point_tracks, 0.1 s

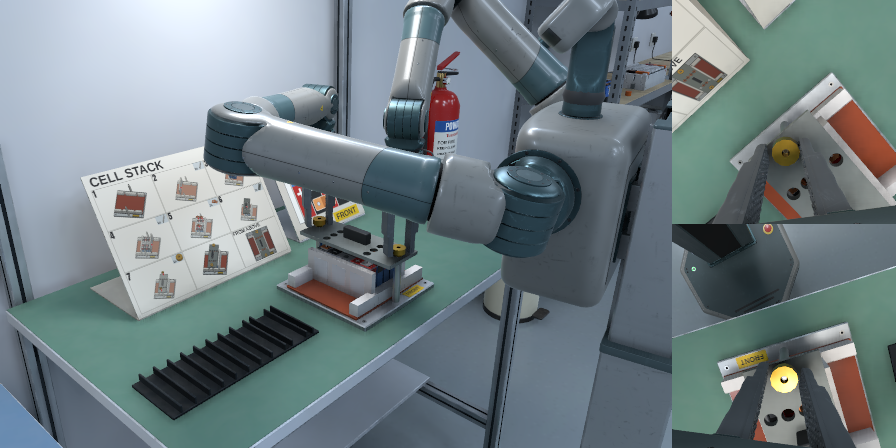R 125 47 1213, -1 92 40, -92 14 -35, 36. L -38 -10 1342, 0 92 40, 96 -10 24, 36. Base. Camera 1510, 1 -92 -40
0: (401.0, 189.9, 1.166)
1: (410.3, 244.4, 1.223)
2: (385.2, 248.8, 1.203)
10: (317.2, 166.4, 1.295)
11: (329.9, 217.2, 1.349)
12: (305.3, 219.7, 1.336)
base: (0.000, 0.000, 0.000)

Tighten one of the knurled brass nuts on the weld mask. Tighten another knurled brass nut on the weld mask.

0: (400.4, 190.2, 1.167)
1: (404.7, 241.3, 1.239)
2: (390.0, 252.5, 1.191)
10: (317.9, 165.9, 1.296)
11: (327.5, 213.8, 1.366)
12: (308.1, 222.2, 1.321)
base: (0.000, 0.000, -0.001)
